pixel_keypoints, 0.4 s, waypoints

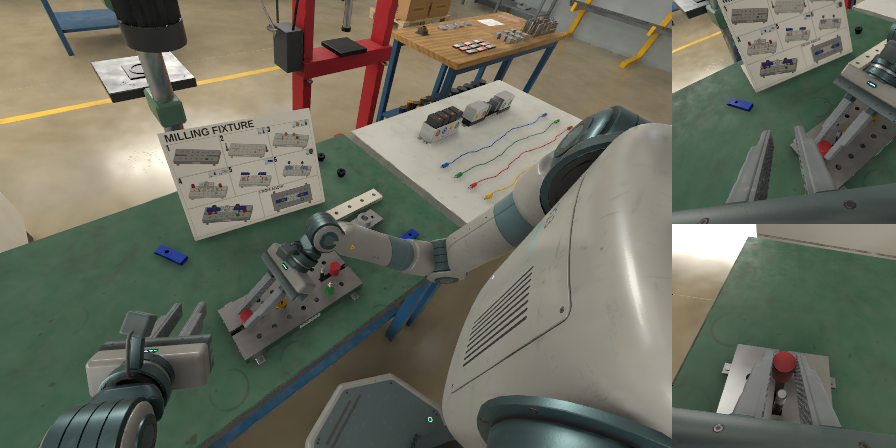R -199 206 693, -67 73 13, -60 -64 48, 27. L -250 149 526, -16 -19 97, 99 -2 16, 28. Camera 1603, 10 -66 -75

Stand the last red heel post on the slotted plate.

R445582509414643518409633499 L326692500
